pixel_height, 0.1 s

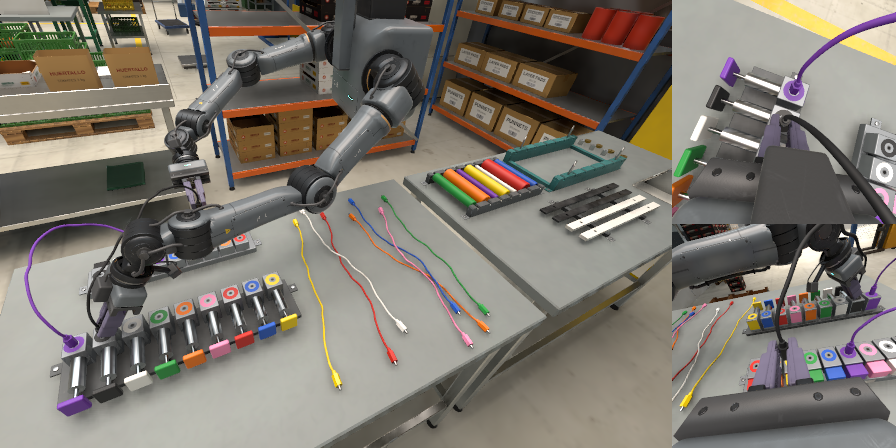R -326 524 667, 43 34 -84, -89 0 -46, 14. L -414 595 345, -46 82 -35, -60 0 80, 14. Base. Camera 678, 5 65 76, 100 -7 0

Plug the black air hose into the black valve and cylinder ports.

R199201152500500500486 L110326074501500498486 B500500500
